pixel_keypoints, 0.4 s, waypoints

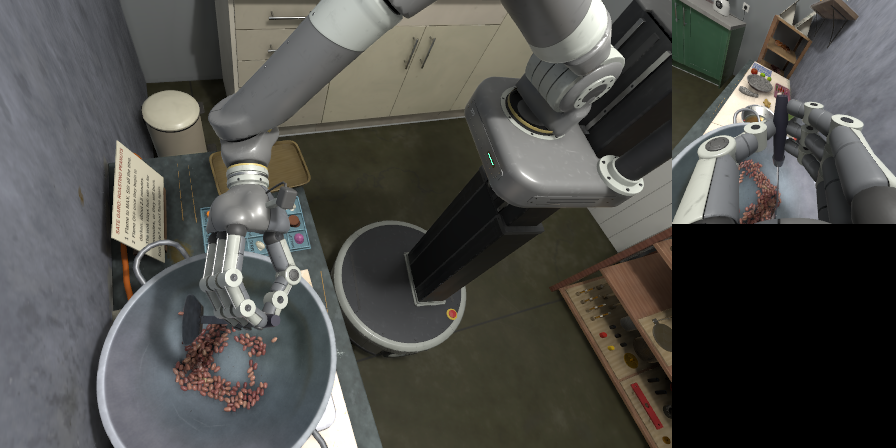R -110 119 502, 10 97 -20, -76 -6 -65, 9, tips 0 -22 175, 30 11 178, 0 11 178, -30 11 178. Base. Camera 950, 18 -48 -86

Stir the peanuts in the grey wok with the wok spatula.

R430517537442640524429642539t500528487i500484493m500481491r500486494
